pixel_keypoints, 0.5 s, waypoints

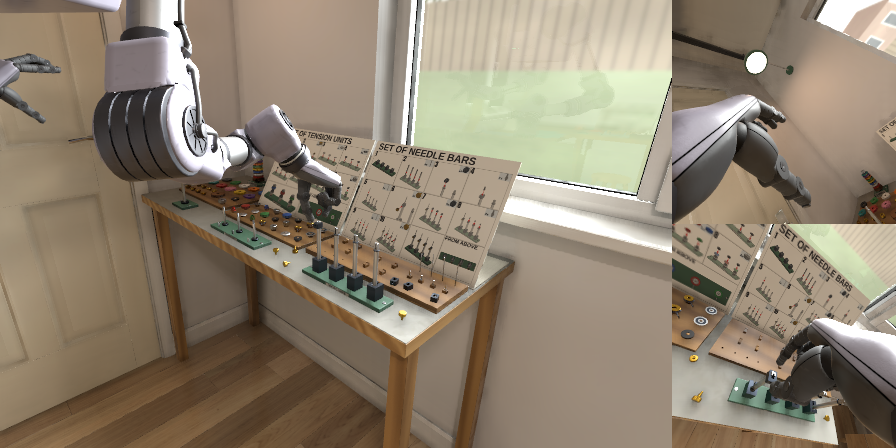R -37 -21 850, 1 92 39, 84 -22 50, 14, tips 15 26 125, 22 66 125, 5 44 74, -11 40 66, -27 38 60. L -657 -296 871, 27 4 96, -26 96 4, 96, tips 15 12 123, 26 -105 124, 5 -106 125, -16 -106 122, -40 -102 103. Base. Camera 434, 1 -94 -35

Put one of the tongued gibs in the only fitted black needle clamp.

R520400460516484467524482457t500510499i499492500m500500500r500500500l500500499 L152271500205341500217267500t500500500i500500500m500500500
